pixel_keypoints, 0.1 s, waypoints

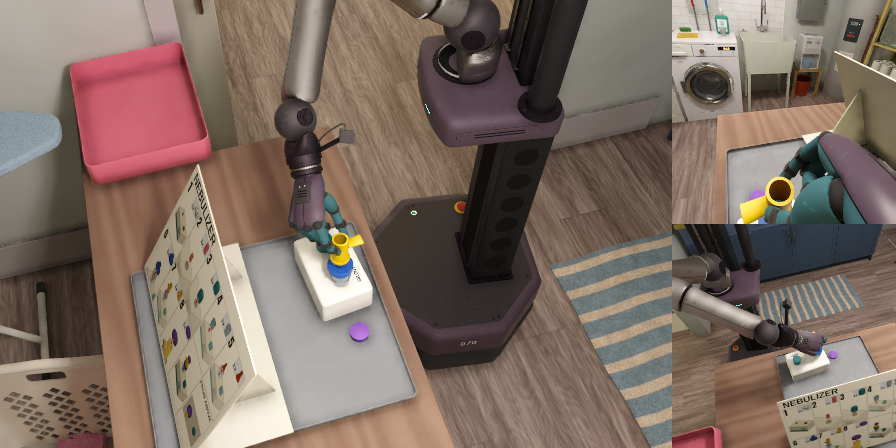R 6 32 1382, 49 66 57, -31 74 -59, 14, tips 16 27 124, 15 67 125, 6 45 62, -10 43 56, -22 41 51. Base. Camera 1345, -1 -59 -81

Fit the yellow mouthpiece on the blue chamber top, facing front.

R469460501504519499500532504t501514497i502486496m500500500r500500500l500500500 B501500500
